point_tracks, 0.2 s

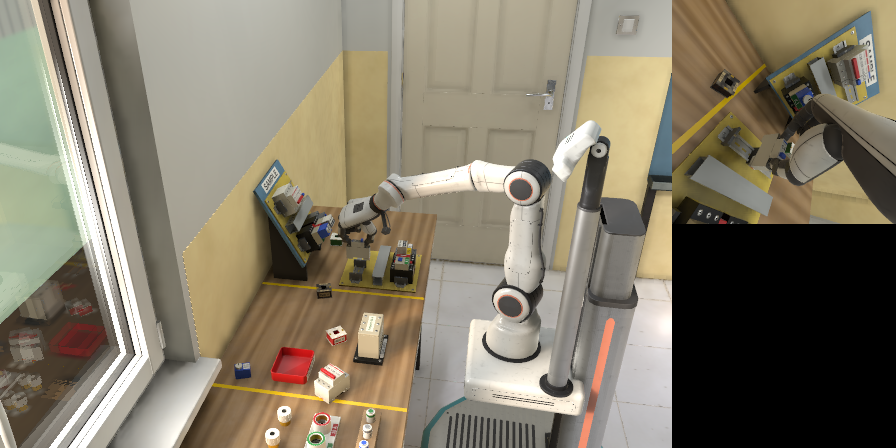R 74 57 2121, 12 58 80, -98 -7 20, 22, tips 22 37 176, 22 97 178, 9 64 89, -14 61 79, -31 60 72. Camera 1215, -3 -87 -49
0: (353.6, 219.0, 2.025)
1: (363.3, 240.5, 2.117)
2: (350.9, 239.5, 2.125)
3: (0.022, 0.037, 0.176)
4: (0.022, 0.097, 0.178)
5: (0.009, 0.064, 0.089)
6: (-0.014, 0.061, 0.079)
7: (-0.031, 0.060, 0.072)

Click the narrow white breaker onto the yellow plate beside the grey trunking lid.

0: (353.8, 220.7, 2.028)
1: (360.9, 242.1, 2.122)
2: (352.9, 241.4, 2.127)
3: (0.024, 0.060, 0.170)
4: (0.025, 0.074, 0.172)
6: (-0.015, 0.061, 0.079)
